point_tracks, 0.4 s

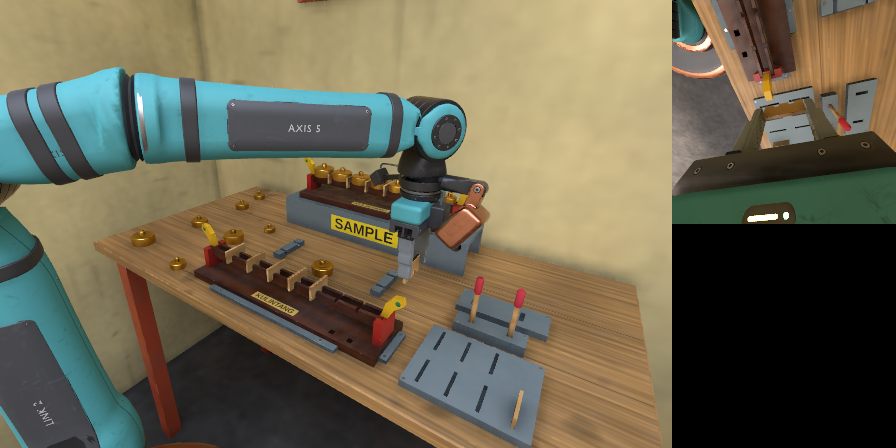R 130 66 602, -1 92 40, 56 -33 76, 55. Base. Camera 479, 1 -91 -41
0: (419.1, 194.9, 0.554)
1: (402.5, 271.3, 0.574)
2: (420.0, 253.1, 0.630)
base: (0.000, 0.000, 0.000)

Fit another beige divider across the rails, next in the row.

0: (352.2, 202.3, 0.606)
1: (340.1, 270.8, 0.630)
2: (358.8, 256.2, 0.679)
